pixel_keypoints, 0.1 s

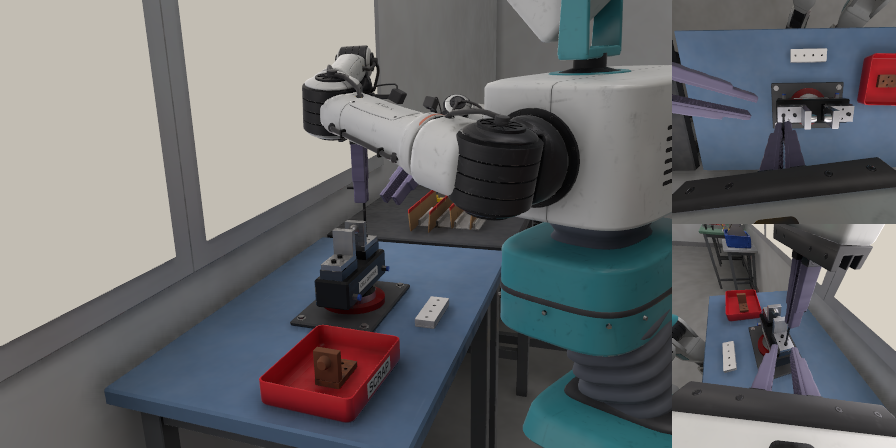R 118 -58 1293, -58 74 -35, -66 -17 73, 24. L 51 -56 1248, 6 96 27, -28 27 -92, 4. Base. Camera 1355, -6 -96 -27

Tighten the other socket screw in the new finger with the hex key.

R586397500 L521367498526459500523456496 B500500500
